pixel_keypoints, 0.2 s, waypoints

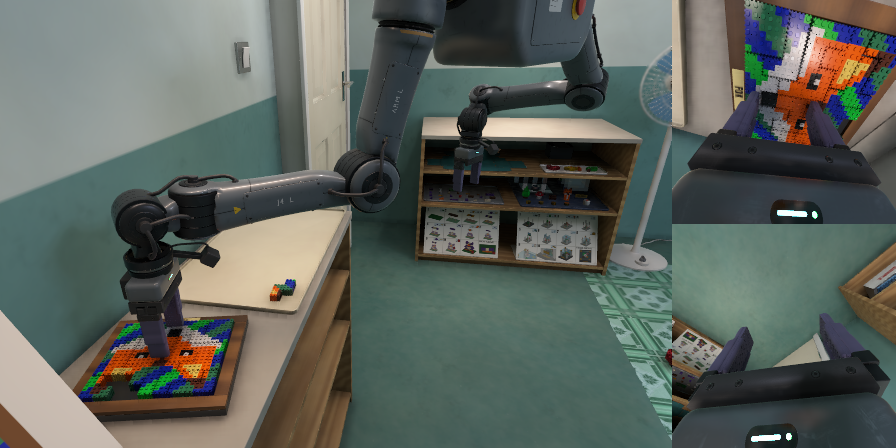R 430 -134 1391, 3 91 41, -72 30 -62, 94. L -277 180 691, 2 91 40, 4 40 -91, 66. Base. Camera 481, -2 -91 -40

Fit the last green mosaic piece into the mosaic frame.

R632385500 L315552494322670504335629485 B500500500
